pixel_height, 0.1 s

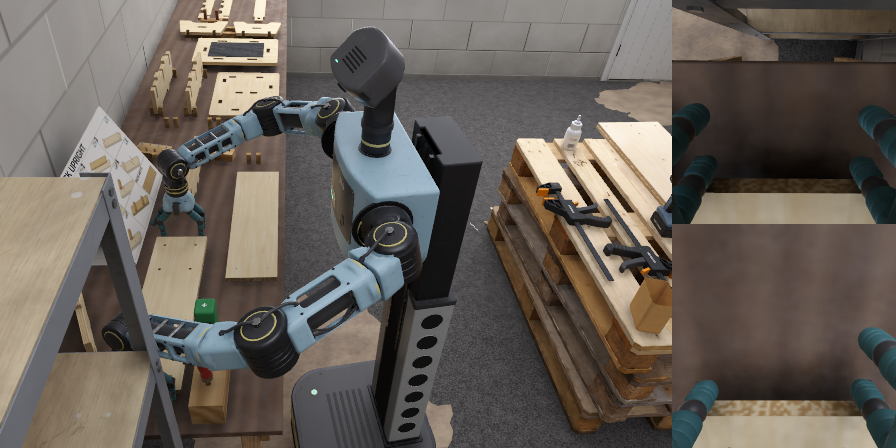R -393 1062 1212, 0 100 0, 100 0 7, 112, tips 19 -86 120, 19 52 131, -19 52 131, -19 -52 131. L -355 1062 645, 0 99 -10, -100 0 -6, 88, tips 19 52 131, 19 -52 131, -19 -52 131, -19 52 131. Base. Camera 1105, 3 65 76, 100 -5 0

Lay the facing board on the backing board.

R182228044t500500499i500500500m500500500r500500500 L144402044500500500501t500500500i500500500m500500500r500500500 B500500500
